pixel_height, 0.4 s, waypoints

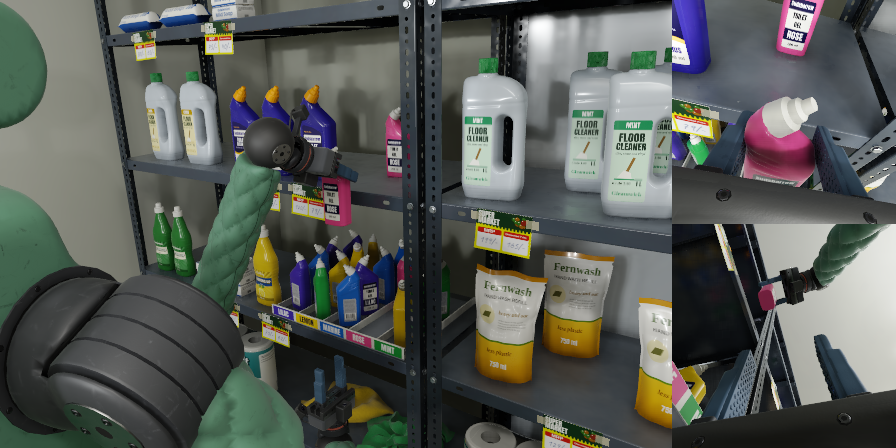R -50 644 1052, 0 -100 0, -63 0 -77, 55. L -5 228 1095, 57 44 69, 77 0 -63, 55. Base. Camera 642, -2 29 96, 100 6 0

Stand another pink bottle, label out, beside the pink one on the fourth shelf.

R328367000 L356138477500500500491 B500500500
